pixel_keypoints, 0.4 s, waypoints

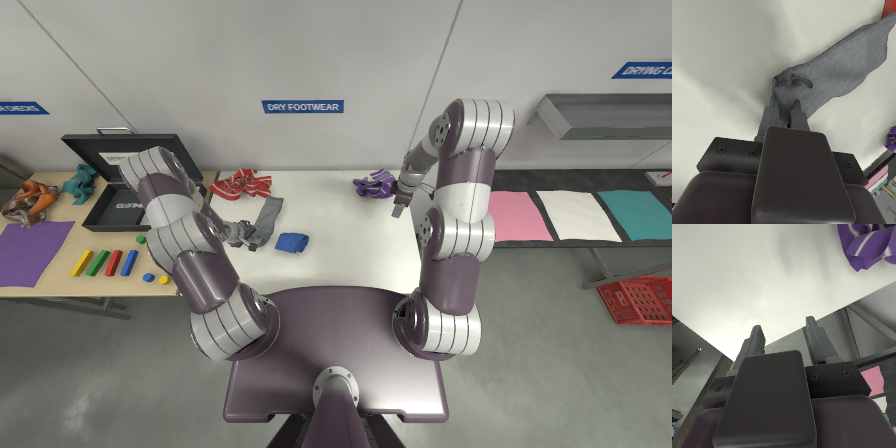R 227 -62 818, 0 49 87, 35 -82 46, 60. L -328 48 907, 18 12 98, 70 -72 -4, 17. Base. Head 0 60. Camera 1691, 0 -50 -87

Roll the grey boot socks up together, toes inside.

R570442500 L400514502421512500417519501 B500500500
